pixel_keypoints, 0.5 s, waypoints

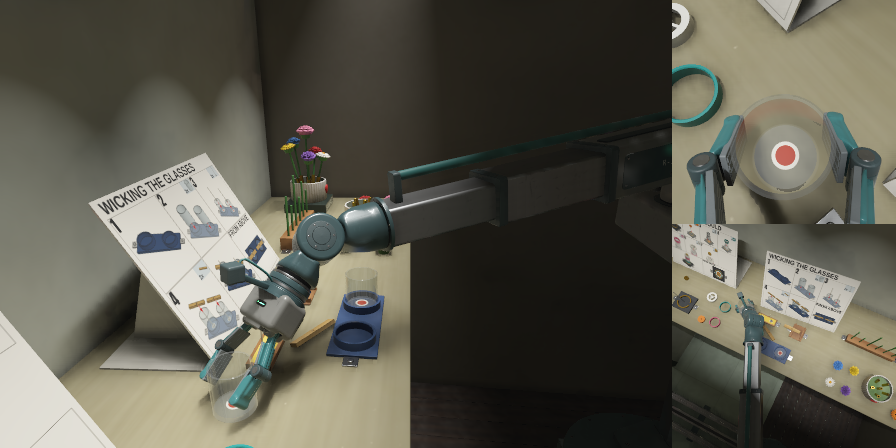R -142 208 559, -51 81 -30, -71 -19 67, 58. Base. Camera 408, -4 -95 -31

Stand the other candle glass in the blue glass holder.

R440588486403723492375691479 B500500500
